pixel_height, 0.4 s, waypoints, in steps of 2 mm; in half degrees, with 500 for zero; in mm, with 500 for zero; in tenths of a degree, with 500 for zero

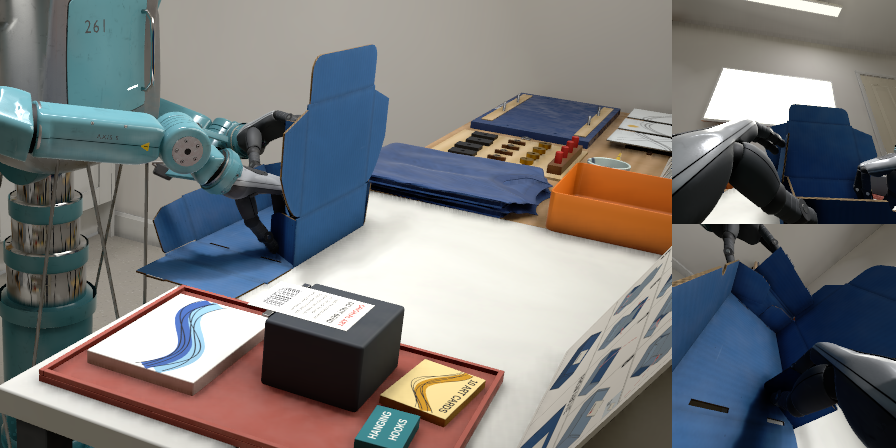R -44 462 1252, 32 95 4, 76 -28 59, 0, tips 16 42 124, 20 54 126, 3 53 124. L -59 390 1497, 30 25 -92, -67 74 -1, 90, tips 15 6 124, 22 -100 125, 4 -99 125. Base. Camera 1281, 3 32 95, 100 -9 0

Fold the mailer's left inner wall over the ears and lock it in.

R275255400500499499500t502525489i500480492m501494497 L289150449508515504499t500499501i500501501 B500500500
